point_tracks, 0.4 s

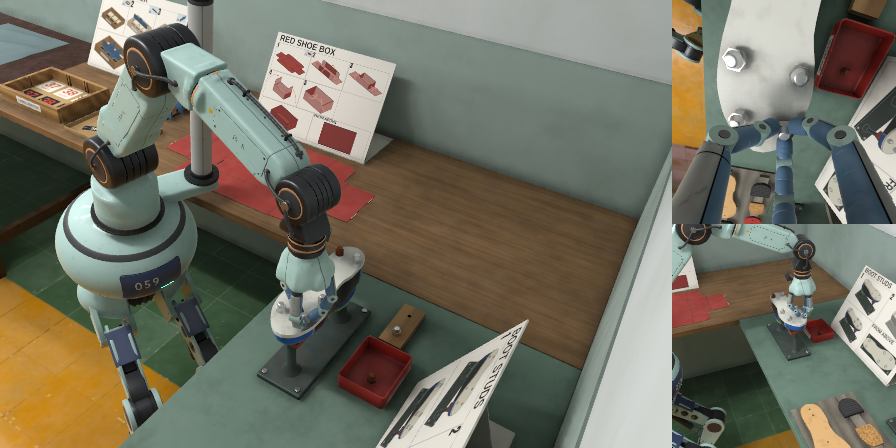R -54 157 1020, -5 80 60, 67 47 -58, 11, tips 0 -14 146, 12 7 146, -11 7 147. Camera 915, 5 -80 -60
0: (305.0, 261.1, 0.948)
1: (297.7, 309.3, 1.029)
2: (309.3, 319.5, 1.011)
3: (0.000, -0.014, 0.146)
4: (0.012, 0.007, 0.146)
5: (-0.011, 0.007, 0.147)

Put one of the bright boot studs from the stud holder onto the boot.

0: (305.0, 261.7, 0.949)
1: (304.5, 310.6, 1.029)
2: (302.2, 318.8, 1.013)
3: (0.000, -0.004, 0.141)
4: (0.000, 0.000, 0.140)
5: (0.002, -0.002, 0.139)
